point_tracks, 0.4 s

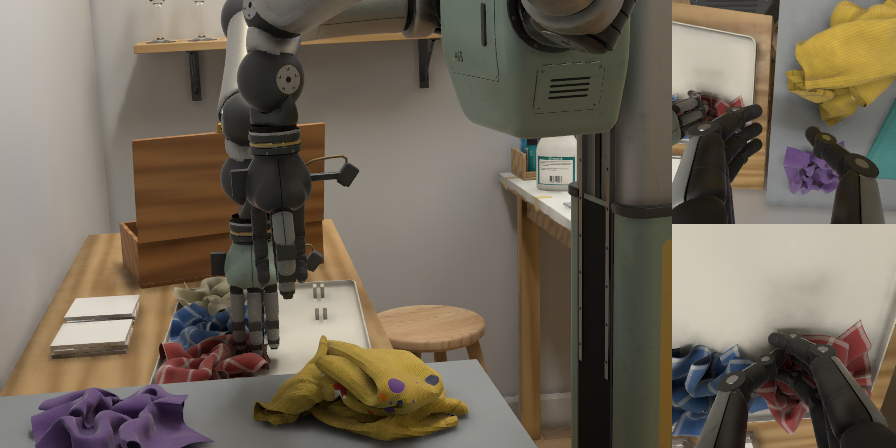R -110 166 1491, 3 98 20, 5 19 -98, 0, tips 0 -7 144, 23 -8 143, 0 10 148, -23 -8 143. L -61 62 1263, 6 98 21, 13 20 -97, 49, tips 0 34 144, 23 -33 147, 0 -33 147, -23 -33 147. Base. Camera 511, -5 -98 -22
0: (252.0, 258.0, 1.467)
1: (256.5, 339.4, 1.501)
2: (256.1, 343.7, 1.481)
3: (0.000, -0.007, 0.144)
4: (0.023, -0.008, 0.143)
5: (0.000, 0.010, 0.148)
6: (-0.023, -0.008, 0.143)
10: (276.5, 175.7, 1.238)
11: (285.9, 283.0, 1.230)
12: (281.1, 268.6, 1.297)
13: (0.000, 0.034, 0.144)
14: (0.023, -0.033, 0.147)
15: (0.000, -0.033, 0.147)
16: (-0.023, -0.033, 0.147)
base: (0.000, 0.000, 0.000)

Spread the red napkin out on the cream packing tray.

0: (260.2, 244.9, 1.477)
1: (264.5, 326.0, 1.510)
2: (264.3, 330.2, 1.491)
3: (0.000, 0.007, 0.137)
4: (0.023, -0.008, 0.142)
5: (0.000, -0.004, 0.143)
6: (-0.023, -0.008, 0.142)
10: (276.4, 175.8, 1.239)
11: (285.9, 283.1, 1.230)
12: (281.0, 268.7, 1.297)
13: (0.000, 0.034, 0.145)
